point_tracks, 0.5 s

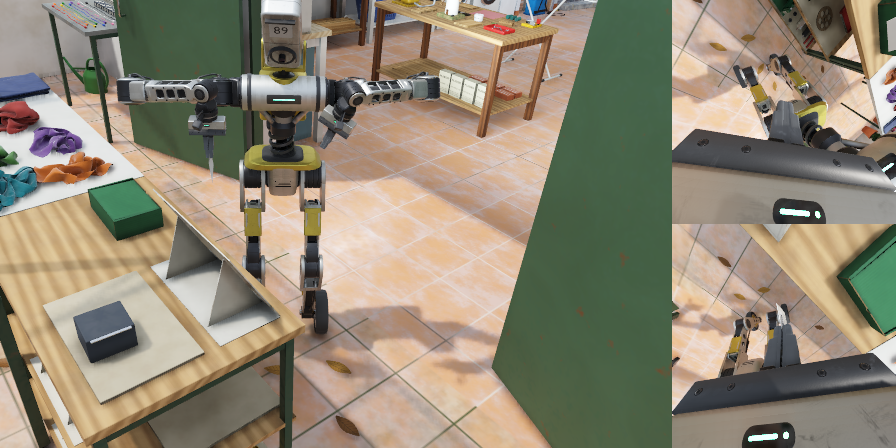R -405 -226 1843, -6 83 55, -99 0 -11, 0. L -38 -264 1905, -45 66 61, -83 -56 0, 0. Base. Camera 1114, 6 -84 -55
0: (206.0, 117.4, 1.778)
1: (211.7, 152.5, 1.844)
2: (205.3, 152.5, 1.842)
10: (339.8, 115.3, 1.832)
11: (321.0, 141.5, 1.905)
12: (326.0, 144.9, 1.905)
base: (0.000, 0.000, 0.000)

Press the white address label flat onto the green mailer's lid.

0: (205.7, 117.4, 1.778)
1: (211.4, 152.4, 1.845)
2: (205.0, 152.4, 1.843)
10: (339.5, 115.3, 1.832)
11: (320.7, 141.6, 1.905)
12: (325.7, 145.0, 1.905)
base: (0.009, -0.002, -0.243)
